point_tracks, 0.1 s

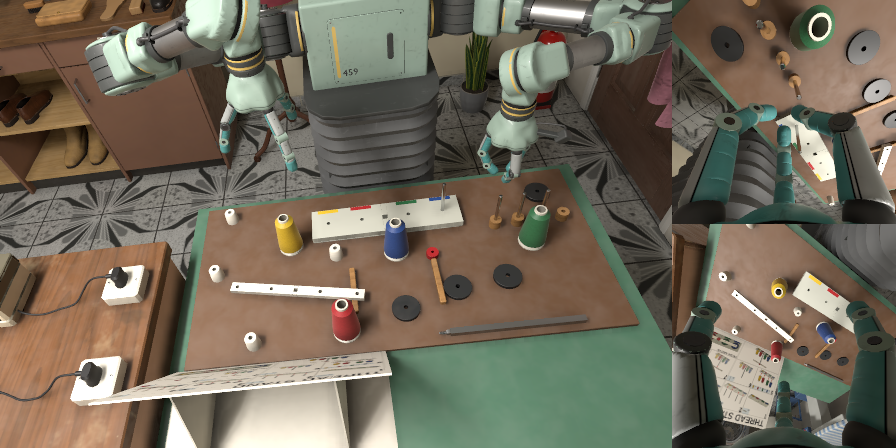R -121 -152 853, 12 63 76, 99 -12 -5, 142, tips 0 -82 147, 71 41 147, -71 41 147. L 350 -111 980, 11 63 76, 6 76 -64, 21, tips 0 18 147, 16 -9 147, -16 -9 146. Base. Camera 878, -12 -64 -76
0: (251.5, 82.3, 0.761)
1: (224.6, 145.2, 0.857)
2: (312.5, 133.4, 0.849)
3: (0.000, -0.082, 0.147)
4: (0.071, 0.041, 0.147)
5: (-0.071, 0.041, 0.147)
10: (512.9, 123.7, 0.888)
11: (505.7, 176.3, 0.967)
12: (499.9, 162.8, 0.993)
13: (0.000, 0.018, 0.147)
14: (0.016, -0.009, 0.147)
15: (-0.016, -0.009, 0.146)
base: (0.000, 0.000, 0.000)

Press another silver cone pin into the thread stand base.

0: (251.2, 82.4, 0.761)
1: (224.4, 145.4, 0.857)
2: (312.3, 133.5, 0.849)
10: (547.1, 128.6, 0.884)
11: (537.5, 181.0, 0.962)
12: (530.9, 167.1, 0.989)
13: (0.000, 0.019, 0.147)
